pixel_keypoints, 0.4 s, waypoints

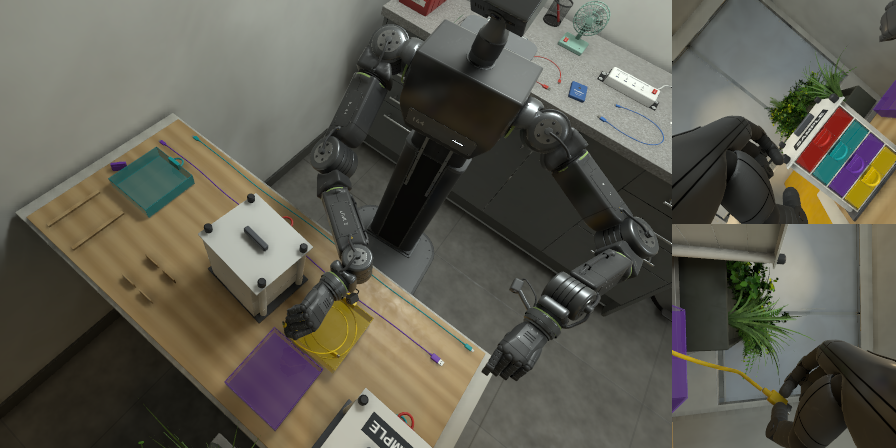R -107 211 827, -90 37 21, 1 50 -87, 2, tips 14 28 91, 15 47 92, 5 38 52, -9 36 47, -18 36 42. L 288 274 767, -42 77 49, 63 -14 77, 15, tips 14 -20 90, 14 -59 92, 5 -36 62, -8 -34 55, -18 -33 50. Base. Camera 1010, 14 -50 -85

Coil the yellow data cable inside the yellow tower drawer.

R510626592462651583462660591t503521487i505480484m500499501r500499500l500500500 L691653500t500500500i500500500m500500499r500500499l501500499 B500500500
